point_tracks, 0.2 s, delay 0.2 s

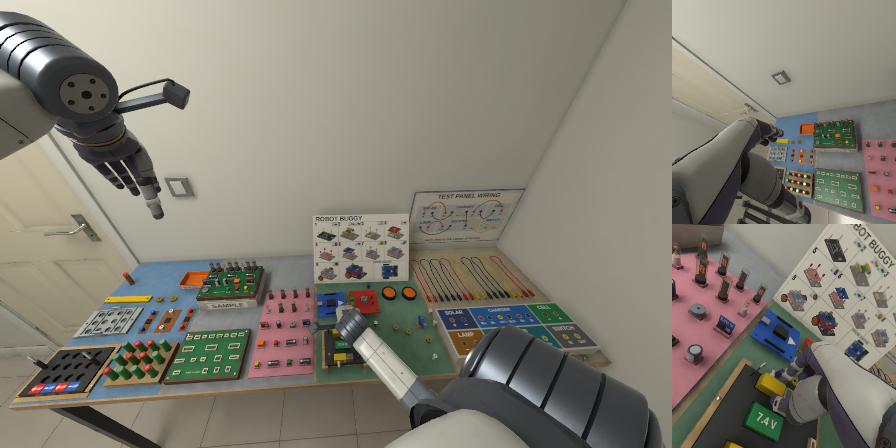R 21 362 765, -1 82 57, -6 -57 82, 6, tips 15 31 124, 16 60 126, 7 45 63, -10 42 56, -22 41 51. L -335 -46 413, 0 82 57, 61 46 -65, 96, tips 15 12 123, 21 -106 124, 4 -106 125, -13 -107 122, -28 -104 102. Base. Camera 788, 0 -82 -57
0: (342.2, 308.0, 0.696)
1: (341.6, 332.9, 0.754)
2: (340.9, 325.5, 0.775)
3: (0.015, 0.031, 0.124)
4: (0.016, 0.060, 0.126)
5: (0.007, 0.045, 0.063)
6: (-0.010, 0.042, 0.056)
7: (-0.022, 0.041, 0.051)
10: (117.1, 129.0, 0.344)
11: (156.0, 211.2, 0.375)
12: (151.1, 187.0, 0.451)
13: (0.015, 0.012, 0.123)
14: (0.021, -0.106, 0.124)
15: (0.004, -0.106, 0.125)
16: (-0.013, -0.107, 0.122)
17: (-0.028, -0.104, 0.102)
base: (0.000, 0.000, 0.000)

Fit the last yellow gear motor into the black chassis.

0: (342.1, 308.8, 0.698)
1: (341.4, 332.6, 0.759)
2: (341.0, 327.0, 0.775)
3: (0.016, 0.039, 0.122)
4: (0.017, 0.051, 0.123)
5: (0.007, 0.045, 0.062)
6: (-0.010, 0.043, 0.056)
7: (-0.021, 0.041, 0.051)
10: (117.0, 129.0, 0.344)
11: (156.0, 211.2, 0.375)
12: (151.2, 187.0, 0.451)
